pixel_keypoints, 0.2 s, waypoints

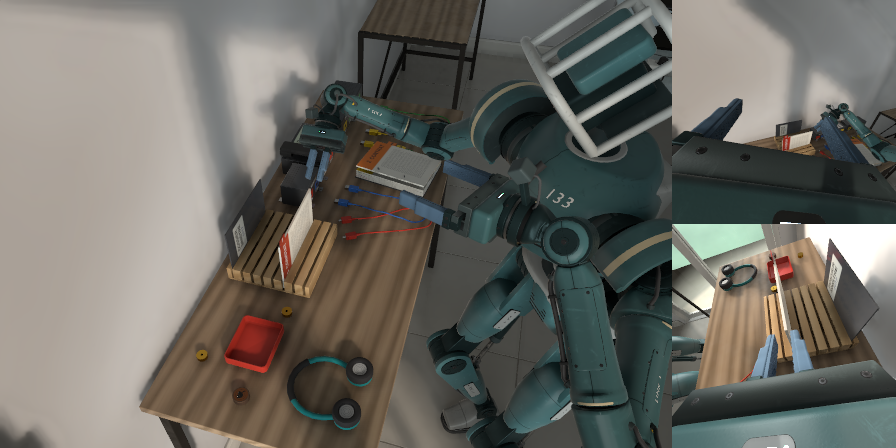R -54 -123 1443, -23 96 -14, -95 -20 25, 20. L 139 -59 836, -77 -39 50, 64 -43 64, 110. Base. Camera 1112, -2 -70 -71

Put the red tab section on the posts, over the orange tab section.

R487359498483428498468424498 L668484500 B500500500
